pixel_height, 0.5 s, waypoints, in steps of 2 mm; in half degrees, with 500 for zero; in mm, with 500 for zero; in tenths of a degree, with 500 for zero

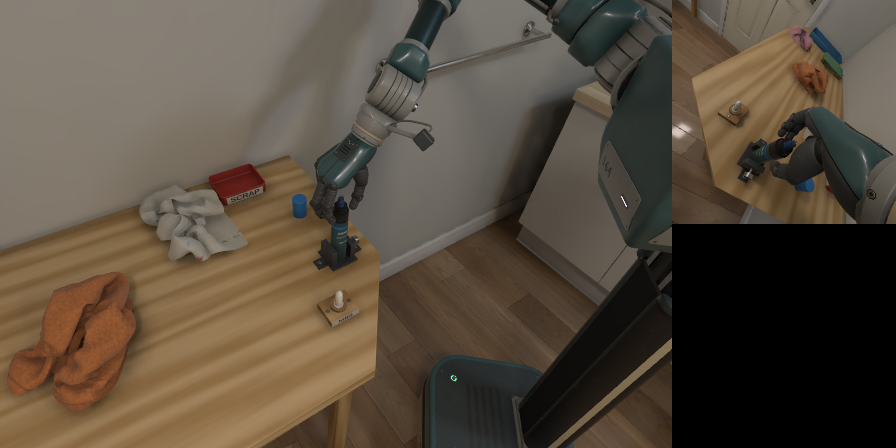R 31 538 576, 0 100 0, -81 0 -58, 40, tips 15 20 124, 24 75 125, 6 75 125, -10 40 61, -22 40 55. Base. Camera 1469, 3 71 71, 100 -4 0

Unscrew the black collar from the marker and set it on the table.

R340209465500602500499t500500500i500499500m500499500r500500503l500500503 B500500500
